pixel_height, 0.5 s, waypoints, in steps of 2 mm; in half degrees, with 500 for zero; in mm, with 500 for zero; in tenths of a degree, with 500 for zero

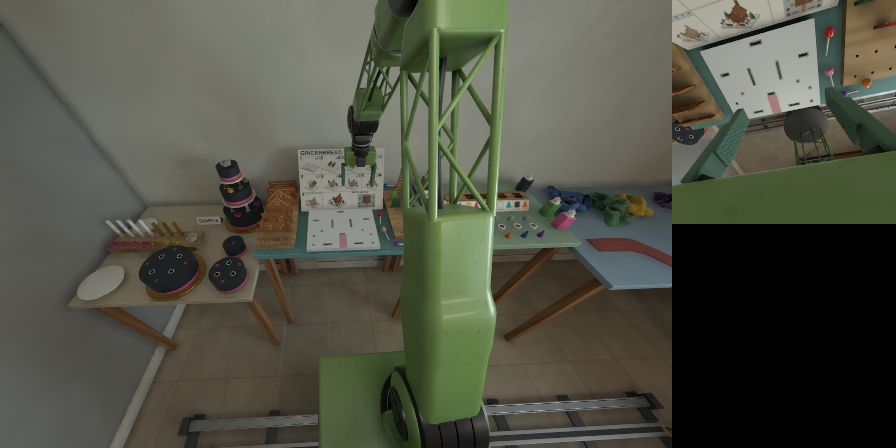R 86 523 750, 0 100 0, 100 0 7, 104. Base. Camera 1633, 0 71 70, 100 0 0

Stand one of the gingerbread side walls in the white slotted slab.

R356181555500500500500 B502554607
